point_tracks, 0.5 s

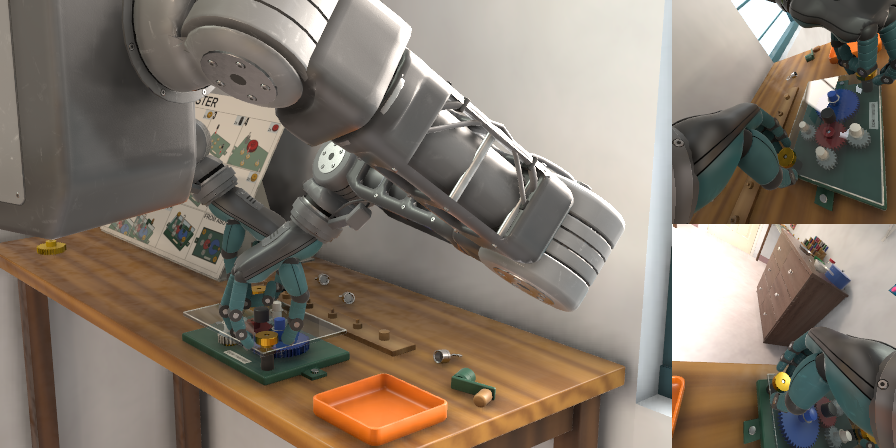R -82 133 1204, 0 97 24, -100 3 -9, 33, tips 15 23 124, 24 70 125, 6 71 125, -10 40 66. L -107 87 1380, -1 97 25, -99 -5 16, 32, tips 15 -23 124, 24 -71 126, 6 -70 125, -10 -40 66. Base. Camera 1278, -1 -97 -24
0: (264.5, 236.8, 1.175)
1: (288.5, 332.9, 1.206)
2: (244.5, 334.5, 1.201)
3: (0.015, 0.023, 0.124)
4: (0.024, 0.070, 0.125)
5: (0.006, 0.071, 0.125)
6: (-0.010, 0.040, 0.066)
10: (255.6, 201.4, 1.351)
11: (238.2, 285.5, 1.384)
12: (275.5, 287.6, 1.376)
13: (0.015, -0.023, 0.124)
14: (0.024, -0.071, 0.126)
15: (0.006, -0.070, 0.125)
16: (-0.010, -0.040, 0.066)
base: (0.000, 0.000, 0.000)

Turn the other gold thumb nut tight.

0: (263.5, 236.4, 1.174)
1: (282.0, 327.7, 1.222)
2: (249.7, 339.2, 1.185)
4: (0.023, 0.071, 0.126)
10: (255.9, 201.1, 1.349)
11: (240.4, 289.7, 1.364)
12: (274.6, 283.5, 1.391)
13: (0.015, -0.024, 0.124)
16: (-0.010, -0.041, 0.065)
